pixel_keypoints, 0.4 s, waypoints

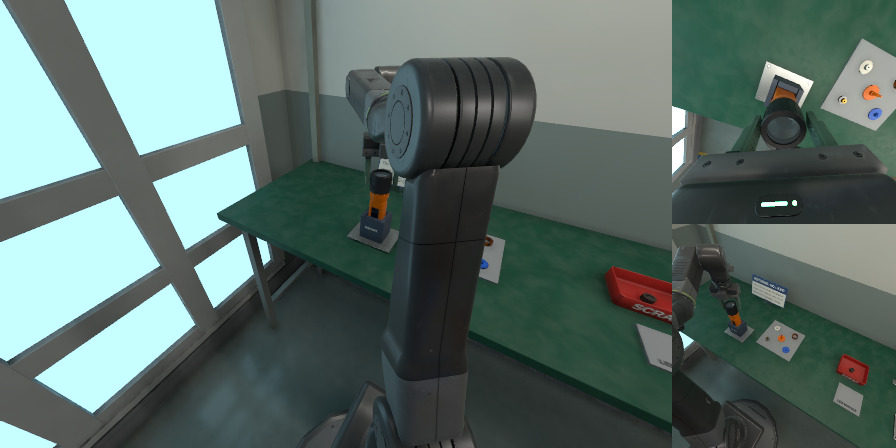R 122 -118 681, 0 80 60, 100 5 -7, 63. Base. Camera 512, 0 -80 -60

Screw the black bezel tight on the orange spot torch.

R549366498532432497557434501 B500500500
